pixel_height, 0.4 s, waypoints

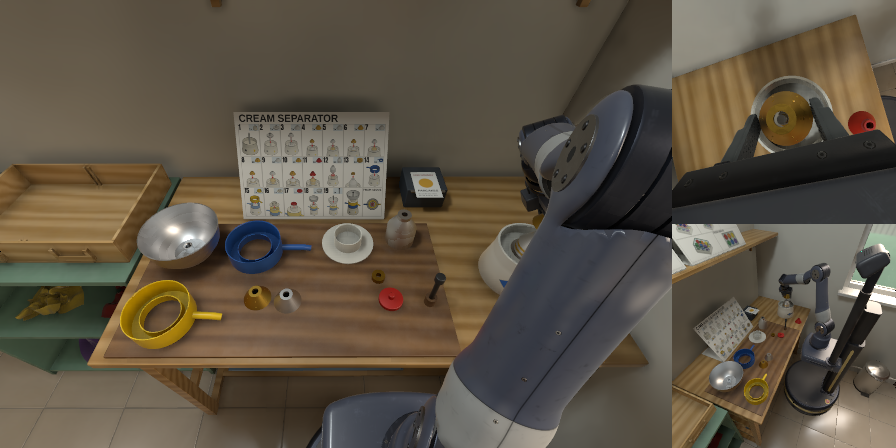R 452 478 435, 49 87 0, 0 0 -100, 64. Base. Head 0 48. Camera 680, 0 74 67, 100 0 0

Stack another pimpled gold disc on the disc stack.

R549224195500500500494 E500500
